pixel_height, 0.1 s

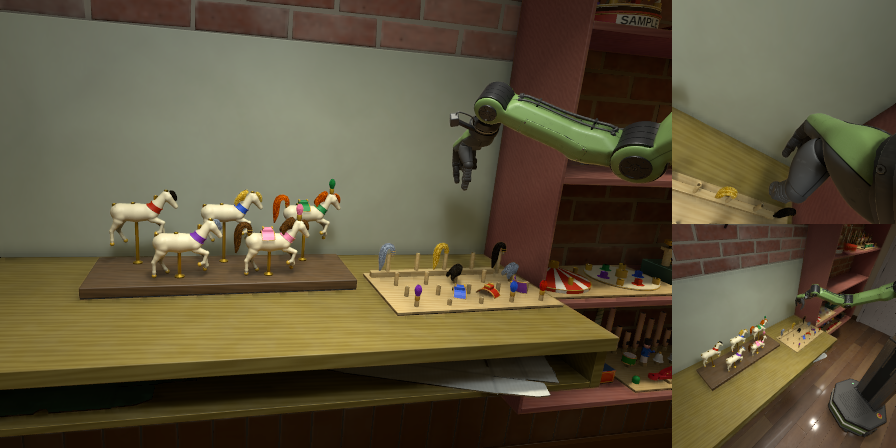R 313 163 1141, 4 99 10, -7 -9 99, 25, tips 15 19 124, 15 75 125, 6 44 74, -10 40 66. Base. Camera 412, 2 25 97, 100 -7 0

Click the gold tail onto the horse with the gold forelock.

R455200199498494499501t500500500i500499500m500500500r500500500 B500500500
